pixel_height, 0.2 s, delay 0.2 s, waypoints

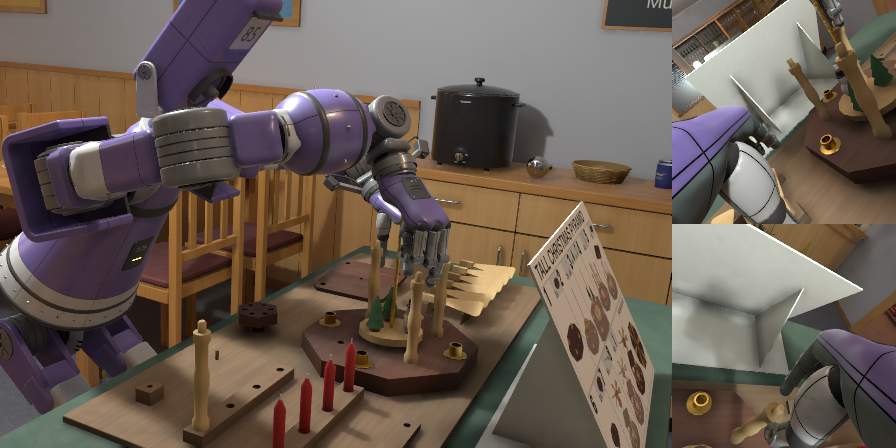R 139 305 944, -1 100 1, 54 2 -84, 19, tips 15 23 124, 15 71 125, 6 43 74, -10 40 66. L 148 377 1223, 17 97 -19, -65 26 72, 72, tips 15 12 123, 15 -106 124, 6 -44 74, -10 -40 66. Base. Camera 485, 2 25 97, 100 -6 0

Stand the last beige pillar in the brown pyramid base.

R394240232500500500501t500500501i500500500m500500500r500500500 L402261108500500500499t500500500i500500500m500500500r500500500 B500500500
